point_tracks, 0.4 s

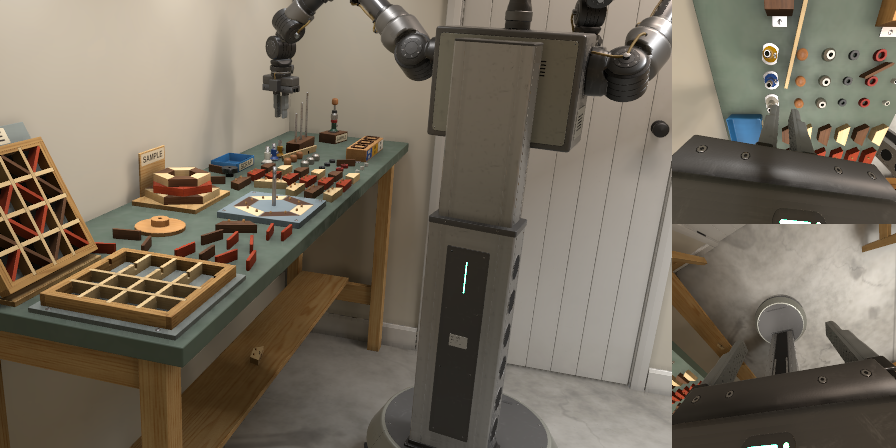R 687 -381 1964, -5 95 30, 89 18 -42, 110. L -176 -352 2219, -2 94 35, 87 19 -45, 15. Base. Camera 505, 5 -95 -30
0: (584.0, 44.9, 1.928)
1: (553.9, 86.3, 1.992)
2: (601.5, 90.8, 1.937)
10: (280.0, 75.0, 2.177)
11: (284.6, 113.5, 2.211)
12: (275.5, 112.3, 2.227)
base: (0.000, 0.000, 0.000)

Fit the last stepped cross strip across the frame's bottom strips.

0: (583.9, 44.9, 1.928)
1: (553.8, 86.3, 1.991)
2: (601.4, 90.7, 1.937)
10: (296.5, 75.3, 2.255)
11: (302.2, 112.0, 2.295)
12: (293.3, 110.8, 2.311)
